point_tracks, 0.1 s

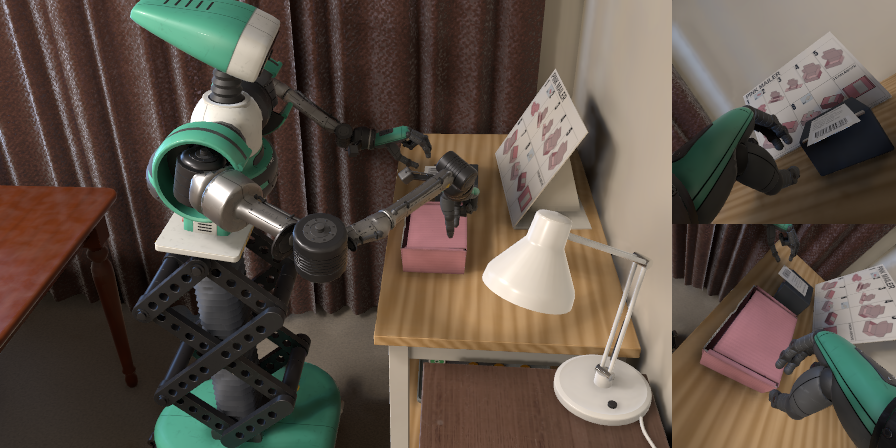R 253 6 1616, 6 85 53, 21 -53 82, 28, tips 15 25 124, 24 69 125, 6 69 125, -10 40 66, -21 39 59. L 233 -180 2023, 73 62 26, -67 62 40, 30, tips 15 -24 124, 24 -70 125, 6 -70 125, -10 -40 66, -21 -39 60. Base. Camera 1798, -5 -85 -52
0: (451.4, 177.5, 1.552)
1: (449.3, 231.5, 1.596)
2: (451.1, 219.7, 1.636)
3: (0.015, 0.025, 0.124)
4: (0.024, 0.069, 0.125)
5: (0.006, 0.069, 0.125)
6: (-0.010, 0.040, 0.066)
7: (-0.021, 0.039, 0.059)
10: (388.5, 128.8, 1.992)
11: (413.1, 163.6, 2.033)
12: (426.3, 151.5, 2.013)
13: (0.015, -0.024, 0.124)
14: (0.024, -0.070, 0.125)
15: (0.006, -0.070, 0.125)
16: (-0.010, -0.040, 0.066)
17: (-0.021, -0.039, 0.060)
base: (0.000, 0.000, 0.000)

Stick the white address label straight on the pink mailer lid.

0: (451.2, 177.7, 1.553)
1: (449.1, 231.7, 1.596)
2: (450.9, 219.9, 1.636)
7: (-0.021, 0.038, 0.059)
10: (385.2, 134.6, 1.997)
11: (415.1, 165.8, 2.030)
12: (426.3, 152.4, 2.007)
14: (0.024, -0.069, 0.125)
15: (0.006, -0.069, 0.125)
16: (-0.010, -0.041, 0.066)
17: (-0.021, -0.040, 0.060)
